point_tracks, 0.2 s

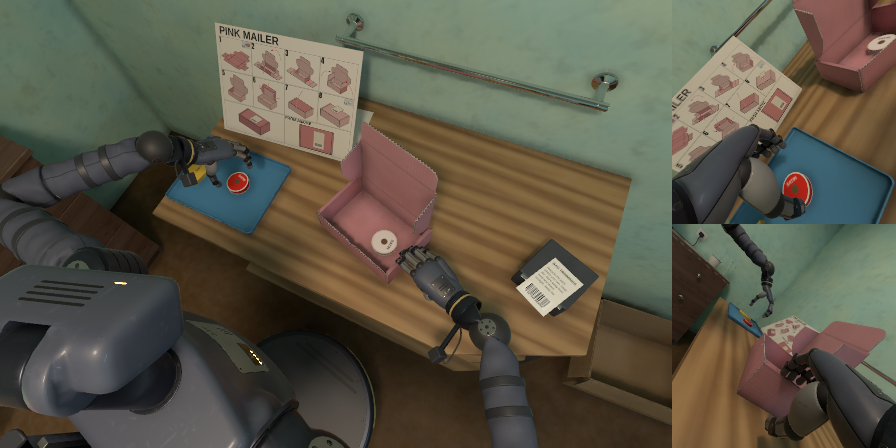R 172 111 902, -20 -10 97, -60 -77 -20, 61, tips 15 9 125, 21 84 125, 4 85 126, -13 85 122, -27 87 109. L -267 -131 1025, 13 41 90, -79 59 -16, 76, tips 15 -2 124, 21 -92 125, 3 -93 125, -13 -92 122, -28 -94 107. Base. Camera 945, -12 -42 -90
0: (433.6, 285.0, 0.785)
1: (420.2, 284.9, 0.910)
2: (400.2, 258.5, 0.894)
3: (0.015, 0.009, 0.125)
4: (0.021, 0.084, 0.125)
5: (0.004, 0.085, 0.126)
6: (-0.013, 0.085, 0.122)
7: (-0.027, 0.087, 0.109)
10: (213.0, 144.9, 0.917)
11: (216.4, 182.9, 1.017)
12: (247.3, 161.9, 1.032)
13: (0.015, -0.002, 0.124)
14: (0.021, -0.092, 0.125)
15: (0.003, -0.093, 0.125)
16: (-0.013, -0.092, 0.122)
17: (-0.028, -0.094, 0.107)
base: (0.000, 0.000, 0.000)

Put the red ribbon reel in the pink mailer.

0: (432.4, 285.5, 0.796)
1: (418.2, 285.0, 0.919)
2: (401.9, 263.6, 0.908)
3: (0.015, 0.009, 0.124)
4: (0.020, 0.082, 0.124)
5: (0.005, 0.067, 0.124)
10: (205.0, 143.2, 0.927)
11: (208.7, 180.8, 1.028)
12: (239.6, 160.3, 1.043)
14: (0.021, -0.093, 0.125)
15: (0.004, -0.093, 0.125)
